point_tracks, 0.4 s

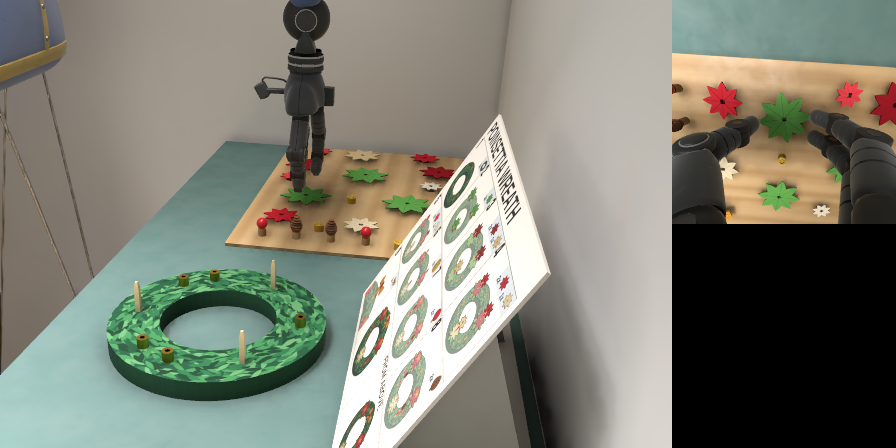R -57 -93 1266, -4 92 40, 14 -39 91, 64, tips 0 -44 176, 15 43 178, -15 43 178. Base. Camera 476, 3 -92 -40
0: (304.0, 103.5, 1.219)
1: (298.1, 178.1, 1.228)
2: (306.8, 162.7, 1.305)
3: (0.000, -0.044, 0.176)
4: (0.015, 0.043, 0.178)
5: (-0.015, 0.043, 0.178)
base: (0.000, 0.000, 0.000)

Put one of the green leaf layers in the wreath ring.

0: (303.8, 107.8, 1.222)
1: (298.0, 182.3, 1.231)
2: (306.7, 166.6, 1.309)
